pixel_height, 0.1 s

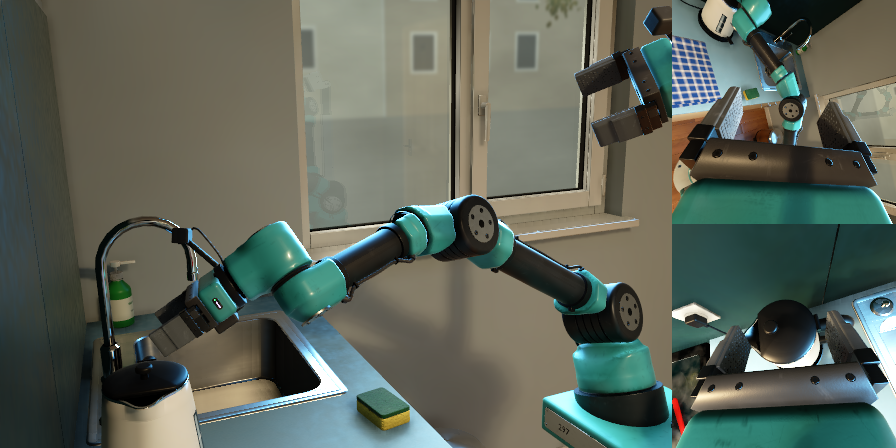R -256 325 827, -84 50 -21, -21 6 98, 94. L 338 28 807, -85 38 36, 8 -59 81, 94. Camera 606, -1 21 98, 100 3 0

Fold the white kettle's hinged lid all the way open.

R163329280498500501500 L595105578
